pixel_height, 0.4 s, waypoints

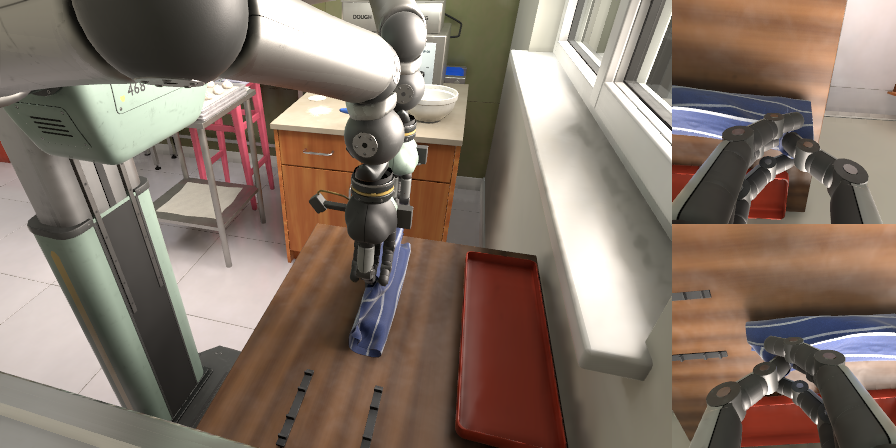R 45 436 510, 0 100 0, 29 0 96, 0, tips 0 -4 143, 23 -8 142, 0 12 149, -23 -5 143. L 108 436 716, 0 100 0, 29 0 96, 0, tips 0 7 142, 23 8 142, 0 -9 147, -23 5 143. Base. Camera 557, -1 55 83, 100 2 0

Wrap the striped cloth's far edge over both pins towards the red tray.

R399298081501500501500t500512493i500500500m500484494r500500500 L417225081500499500500t500491495i500500500m500512496r500500499 B500500500
